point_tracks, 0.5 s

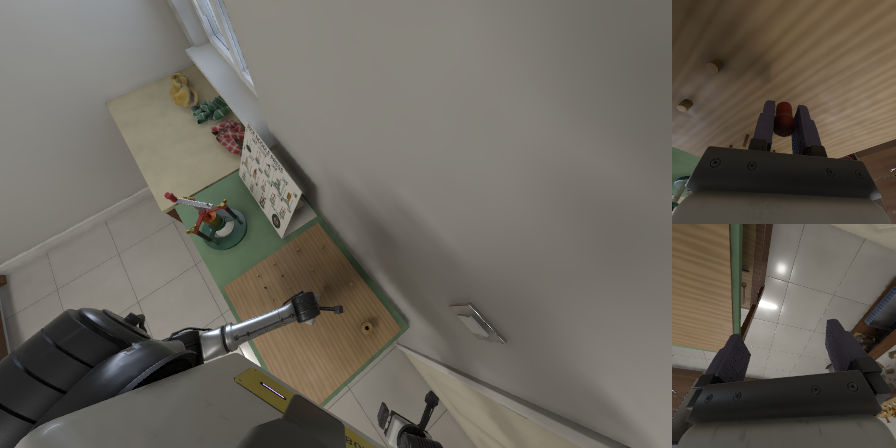R 172 534 601, 0 38 93, 89 42 -17, 94. L -91 314 832, 0 38 93, -24 90 -37, 24. Base. Head 27 68. Camera 961, 0 -37 -93
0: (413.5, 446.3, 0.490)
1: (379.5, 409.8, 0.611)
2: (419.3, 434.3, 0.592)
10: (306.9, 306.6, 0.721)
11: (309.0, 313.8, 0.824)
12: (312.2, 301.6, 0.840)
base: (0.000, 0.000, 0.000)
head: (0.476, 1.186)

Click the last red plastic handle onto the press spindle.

0: (413.2, 446.1, 0.490)
1: (379.2, 409.6, 0.612)
2: (419.0, 434.1, 0.592)
10: (277.1, 283.1, 0.692)
11: (283.4, 291.9, 0.797)
12: (286.3, 283.0, 0.809)
